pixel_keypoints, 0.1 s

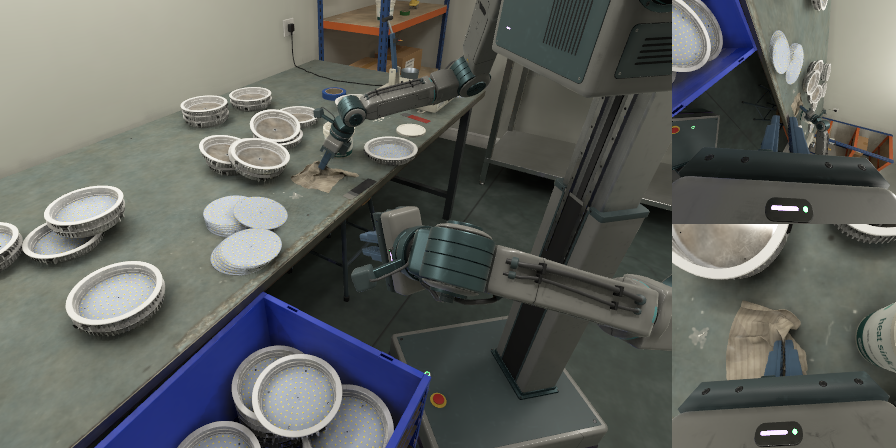R -41 -190 1314, -41 63 66, 34 -56 75, 4. L 54 31 648, -38 -4 92, -20 -97 -12, 12. Camera 1412, -1 -81 -59

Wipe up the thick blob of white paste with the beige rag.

R503369512484409516490403519 L575539500531513500535543500
